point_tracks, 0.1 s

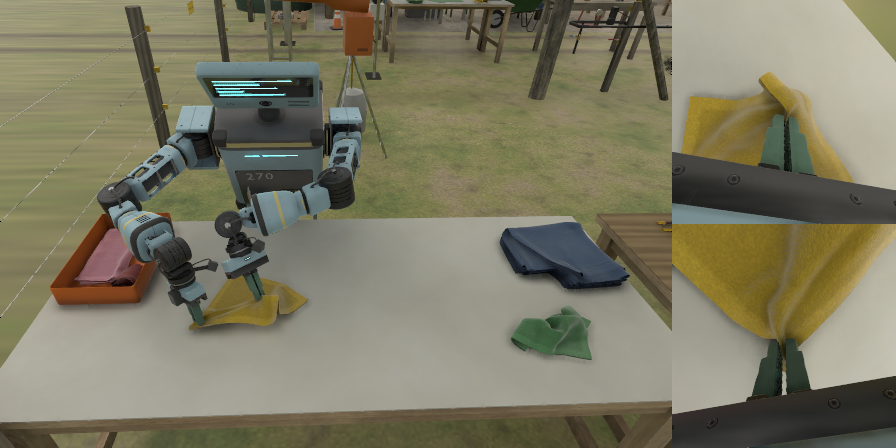R -378 261 1164, 17 89 43, 73 18 -66, 6. L -209 192 1150, 35 92 15, -75 37 -55, 3. Base. Camera 931, 1 -81 -58
0: (183.1, 281.9, 1.113)
1: (194.9, 316.5, 1.172)
2: (199.8, 319.6, 1.155)
10: (241.0, 253.3, 1.133)
11: (254.5, 295.6, 1.144)
12: (261.8, 291.6, 1.157)
base: (0.000, 0.000, 0.000)

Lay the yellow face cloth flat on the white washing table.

0: (183.0, 282.1, 1.113)
1: (194.5, 316.7, 1.173)
2: (199.6, 320.0, 1.155)
10: (242.7, 257.0, 1.133)
11: (254.3, 299.4, 1.149)
12: (261.4, 295.8, 1.160)
